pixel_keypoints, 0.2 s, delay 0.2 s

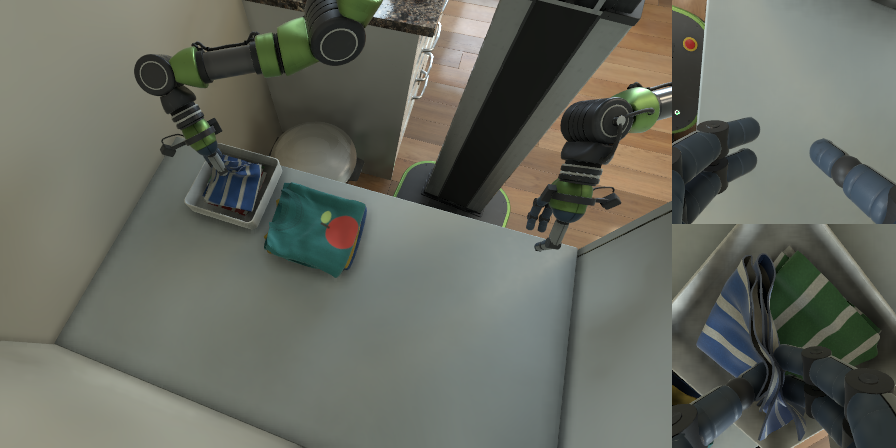R -277 -136 852, 9 45 89, -55 -72 42, 0, tips 0 -13 144, 12 2 146, -12 3 147. L 414 22 722, 0 61 79, -21 77 -60, 33, tips 0 26 145, 12 -24 146, -12 -25 147. Base. Camera 831, -5 -37 -93

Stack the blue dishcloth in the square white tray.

R368373517388421521384409521t500528483i500479487m500475485 L731455500702532497699498502t500500500i500500500m500500500
